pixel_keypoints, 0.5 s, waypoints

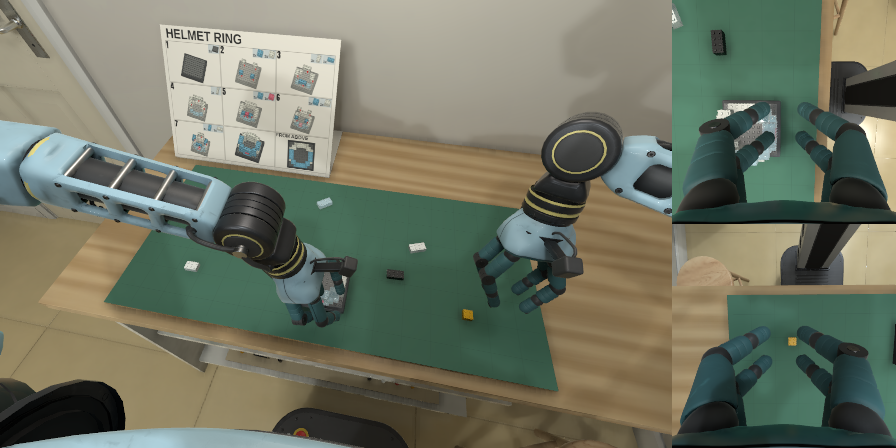R 253 101 452, -7 85 53, -98 -15 11, 27, tips 19 -22 131, 19 21 131, -19 22 131, -19 -22 131. L -16 127 504, 36 59 72, -18 81 -56, 27, tips 19 22 131, 19 -22 131, -19 -18 130, -19 21 131. Base. Head 10 53. Camera 1354, 0 -60 -80

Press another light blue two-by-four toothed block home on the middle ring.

R703497502686604501651594502t500500500i500500500m500501500r500500500 L507502523533583516532541524t500500500i500499500m500495502r500501500 B500500500 E501500
